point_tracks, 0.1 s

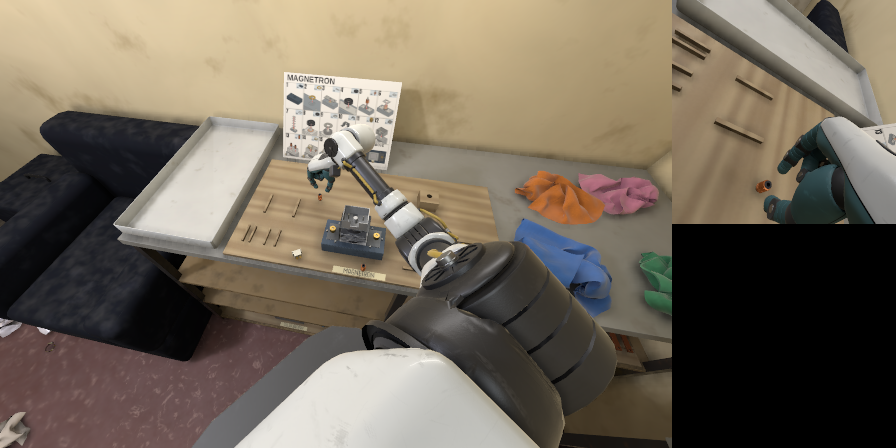R -47 -119 822, 0 59 81, -92 -32 24, 14, tips 15 26 125, 15 67 126, 6 43 74, -10 40 66, -22 39 60. Base. Head -41 53. Camera 677, 0 -60 -80
0: (318.4, 156.0, 0.725)
1: (325.3, 187.3, 0.818)
2: (315.7, 184.3, 0.826)
3: (0.015, 0.026, 0.125)
4: (0.015, 0.067, 0.126)
5: (0.006, 0.043, 0.074)
6: (-0.010, 0.040, 0.066)
7: (-0.022, 0.039, 0.060)
base: (0.000, 0.000, 0.000)
head: (-0.710, 0.926)

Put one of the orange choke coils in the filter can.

0: (316.2, 155.8, 0.740)
1: (323.0, 187.3, 0.831)
2: (314.3, 183.6, 0.841)
4: (0.015, 0.068, 0.125)
7: (-0.022, 0.039, 0.059)
head: (-0.709, 0.926)
